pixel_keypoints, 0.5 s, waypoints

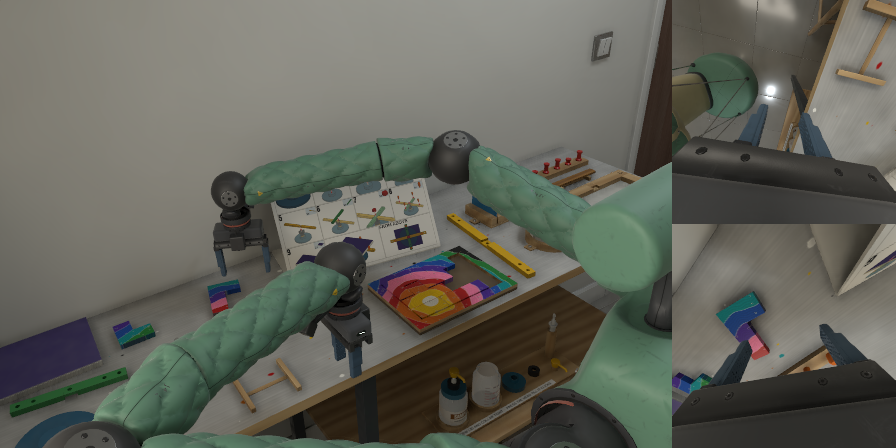R -217 106 1461, 9 87 49, 100 -9 -1, 95. L 22 253 1118, 7 86 50, -50 -40 77, 45. Base. Camera 889, -7 -86 -50

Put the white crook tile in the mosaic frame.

R374508525360578517406562534 L506625501503689498520716502 B500500500
